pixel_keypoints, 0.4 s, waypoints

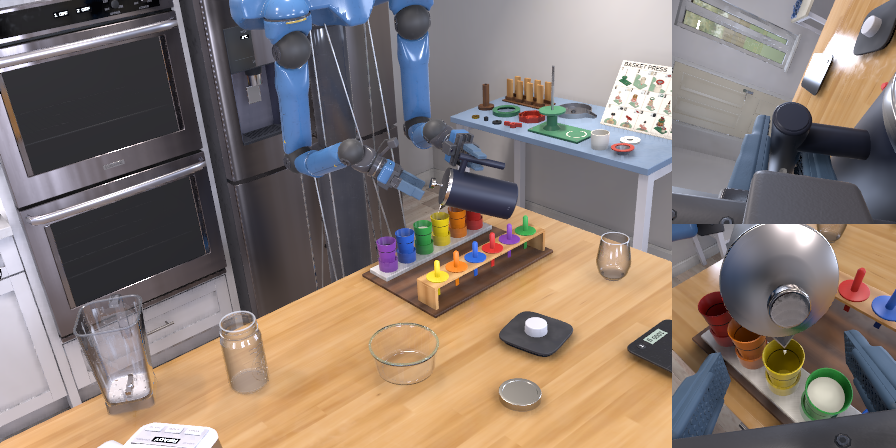R 238 -100 2066, 88 48 3, -14 31 -94, 94. L 395 -173 1996, 43 47 -77, -16 88 45, 24. Base. Camera 1049, -11 -89 -44

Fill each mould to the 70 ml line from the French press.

R545417500582439500581455500 L615380500639408497641398502 B500500500
